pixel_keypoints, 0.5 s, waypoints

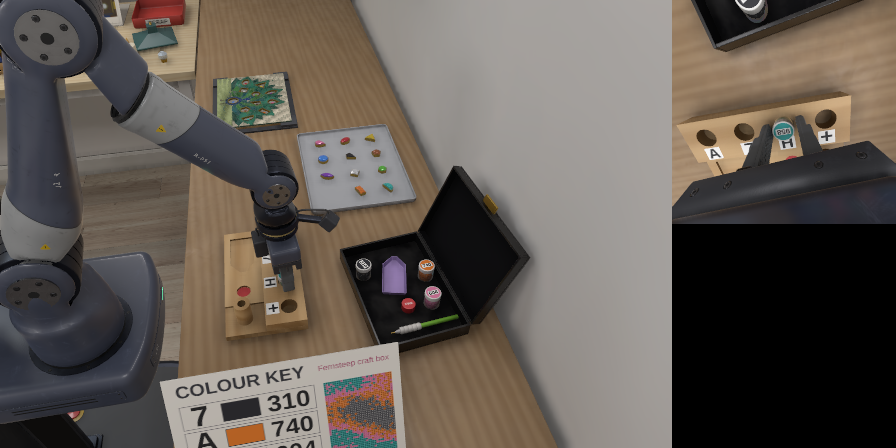R -90 92 922, 3 70 71, 27 68 -68, 35. Base. Camera 758, -2 -71 -70

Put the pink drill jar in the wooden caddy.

R442498492446554491451585495 B500500500
